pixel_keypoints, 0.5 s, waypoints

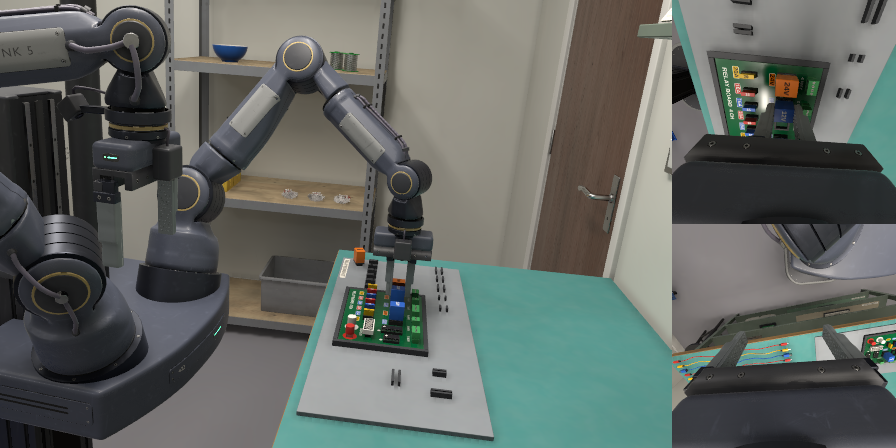R -227 17 702, -7 95 30, 22 -28 93, 110. L 123 129 1188, -6 95 30, 99 10 -9, 26. Base. Camera 526, 7 -95 -30

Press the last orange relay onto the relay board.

R304369500275548500333497500 L568510500576597500546593501 B500500500
